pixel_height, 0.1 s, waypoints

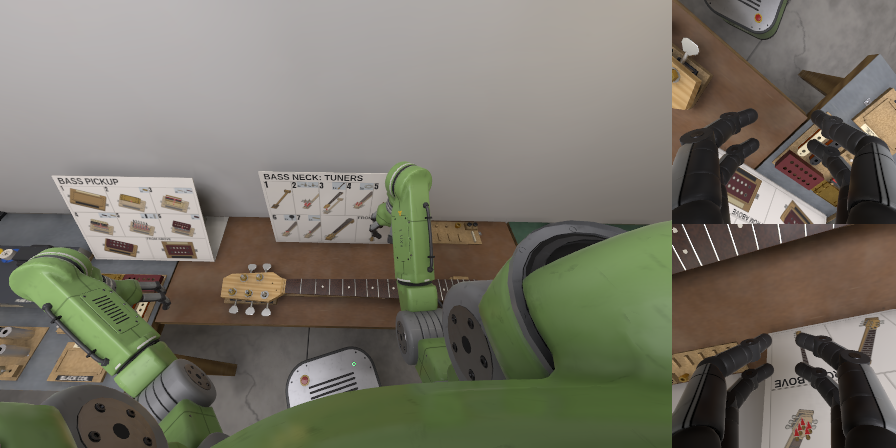R 155 634 383, 1 99 12, -98 -2 20, 24, tips 19 -20 147, 18 20 147, -18 20 147, -18 -20 147. L -492 657 157, 1 100 0, -78 0 -63, 55, tips 19 36 147, 18 -36 147, -18 -36 147, -18 35 147. Base. Head -16 57. Camera 791, 0 84 54, 100 0 0

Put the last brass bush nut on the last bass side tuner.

R408225158499496499501t499500500i500501500m500501500r500500500 L147309134500500500499i500500500m500501499r500500499 B500500500
